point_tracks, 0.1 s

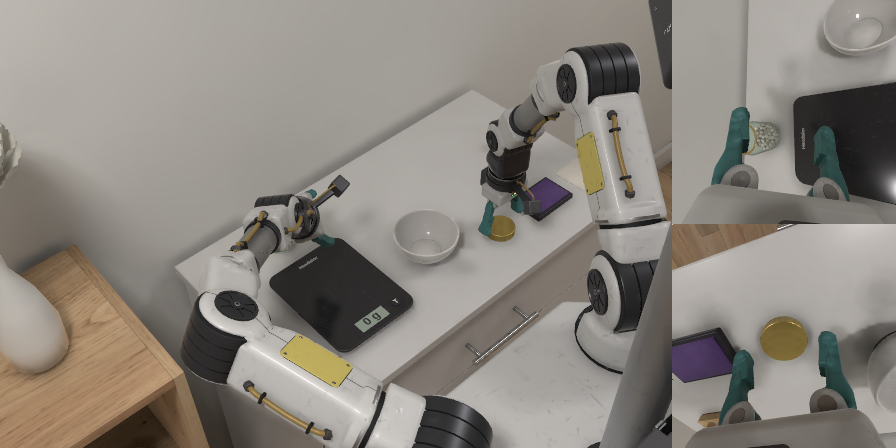R 306 -13 1509, 6 71 71, -77 49 -42, 72. L -32 -9 1399, 29 1 96, 35 93 -11, 72. Camera 1113, -6 -71 -71
0: (505.7, 167.4, 1.424)
1: (517.0, 204.4, 1.528)
2: (483.0, 228.3, 1.490)
10: (293.2, 216.7, 1.284)
11: (326.1, 242.6, 1.393)
12: (307.2, 193.0, 1.404)

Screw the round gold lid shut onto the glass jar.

0: (504.7, 175.1, 1.437)
1: (516.1, 211.1, 1.541)
2: (482.3, 235.1, 1.503)
10: (293.2, 216.7, 1.283)
11: (326.1, 242.7, 1.393)
12: (307.3, 193.1, 1.404)
